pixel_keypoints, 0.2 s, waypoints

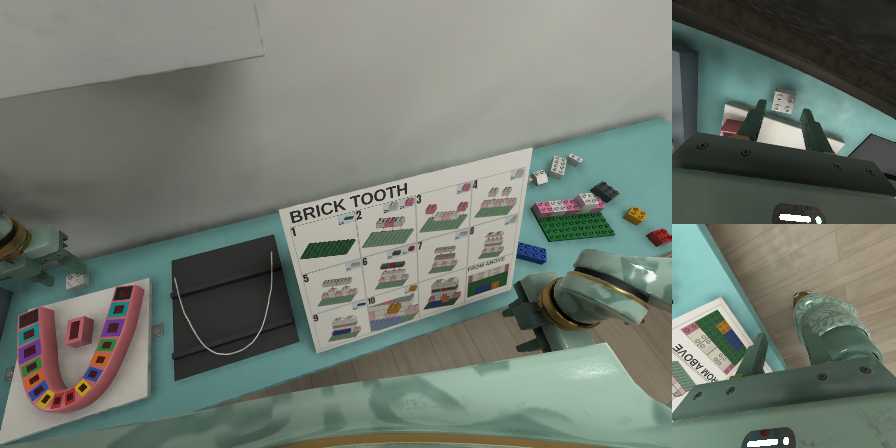R 316 183 536, -1 53 85, 12 84 -53, 48. L -541 99 615, -1 54 84, 90 -36 24, 48. Base. Head -9 57. Camera 621, 0 -54 -84

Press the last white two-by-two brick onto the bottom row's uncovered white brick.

R722624500 L187538533254569527218589528 B500500500
